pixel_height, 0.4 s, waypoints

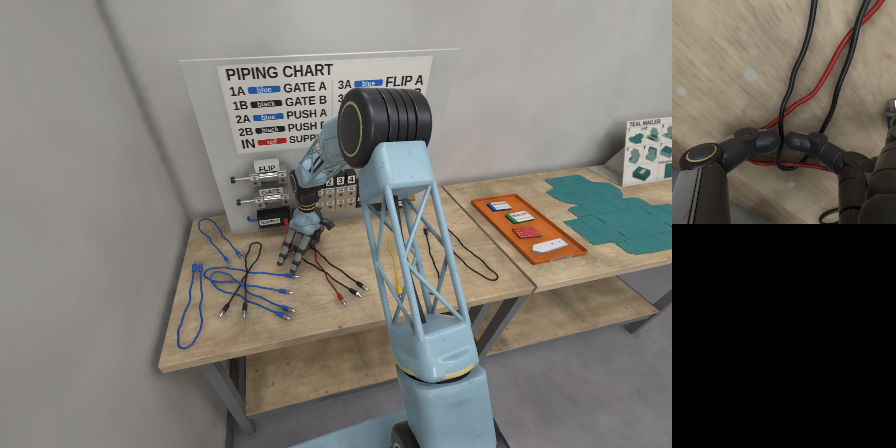R -98 738 744, -2 100 -5, -54 -5 -84, 4, tips 0 -16 158, 30 125 157, 0 11 160, -30 121 160. Base. Head -16 40. Camera 750, 0 64 77, 100 0 0

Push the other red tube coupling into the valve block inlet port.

R308247011500500500497t500506500i500500500m500492500r500504496 B500500500
